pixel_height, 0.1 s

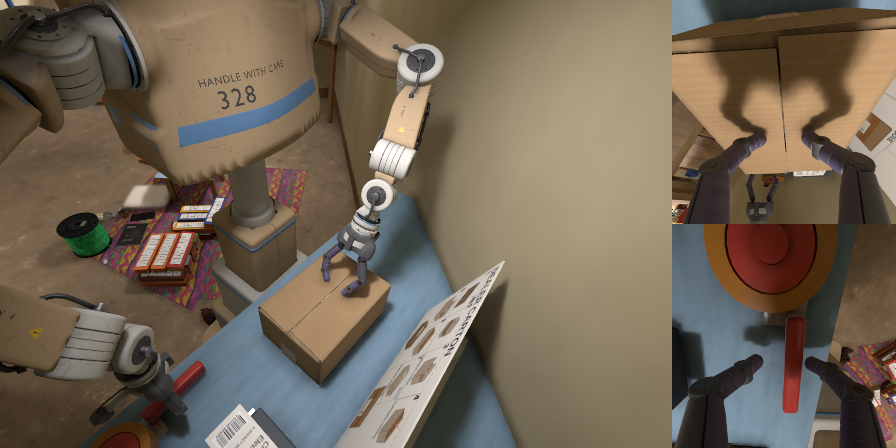R -285 689 188, -1 100 0, -81 -1 59, 48, tips 0 -32 146, 0 32 147. L 43 595 408, -32 88 -35, 74 0 -67, 40, tips 0 28 146, 0 -28 147. Base. Camera 741, 5 70 71, 100 -7 0

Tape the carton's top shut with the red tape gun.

R171397040500500500500t500500501i500500500 L336283141500500500501t500502501i500500500 B500500500
